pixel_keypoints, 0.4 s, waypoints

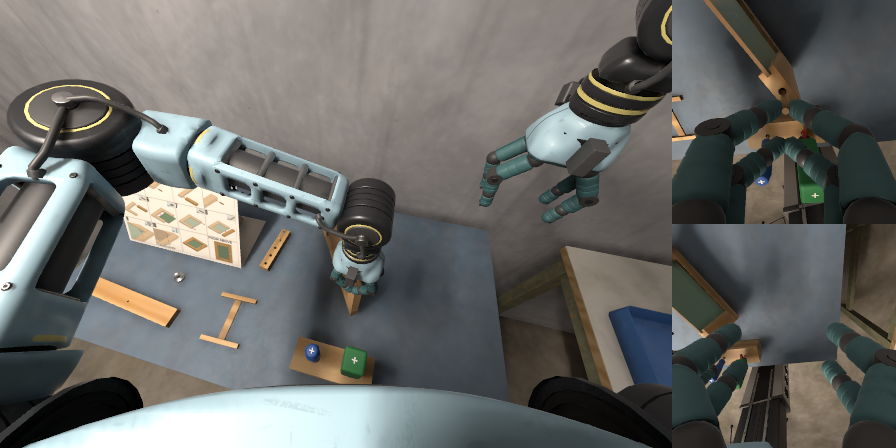R 268 -39 354, 0 57 82, 94 28 -19, 68, tips 19 -42 131, 19 42 131, -19 42 131, -19 -42 131. L 39 113 483, 0 57 82, 93 30 -21, 3, tips 19 10 131, 19 -8 131, -19 -5 130, -19 6 130. Base. Head 0 55. Camera 718, 0 -57 -82

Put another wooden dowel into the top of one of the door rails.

R749348500646447501715472499t500500500i500501500m500500500r500500500 L522540501521584502513580499t500491496i500515493m500513493r500488494 B500500500 E501500
